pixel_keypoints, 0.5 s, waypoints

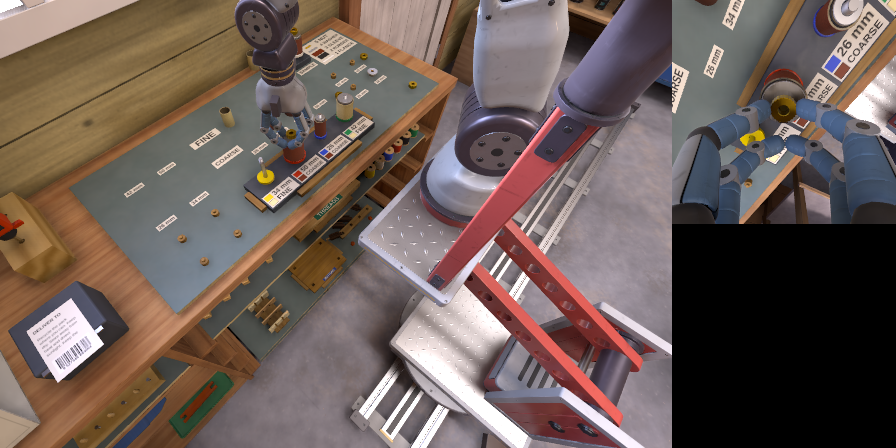R -103 -190 690, 0 50 87, 99 12 -7, 20, tips 18 -18 147, 18 18 147, -18 8 143, -18 -7 143. Base. Camera 1444, 1 -49 -87

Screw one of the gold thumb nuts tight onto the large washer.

R448300500445374493467366507t500496500i500506500m500511503r500489502 B500500500
